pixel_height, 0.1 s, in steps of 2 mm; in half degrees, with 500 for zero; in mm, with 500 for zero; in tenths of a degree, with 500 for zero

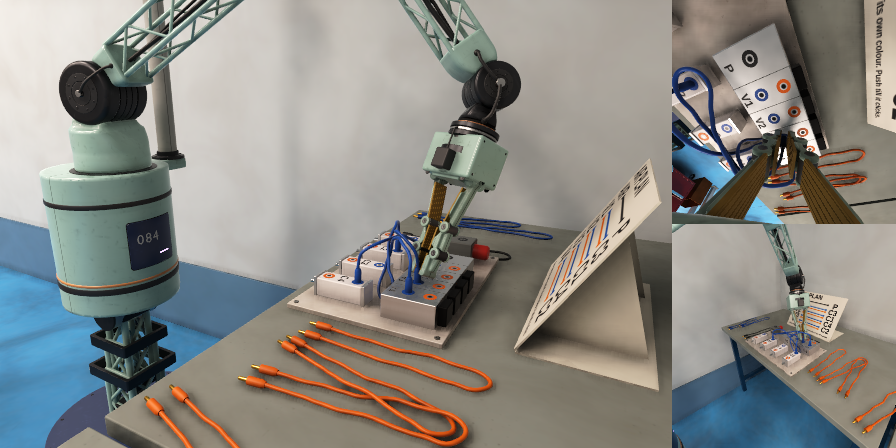R 167 321 824, -34 91 -24, 52 -3 -85, 11. Base. Camera 1208, 0 29 96, 100 0 0

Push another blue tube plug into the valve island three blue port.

R424266440501500499489
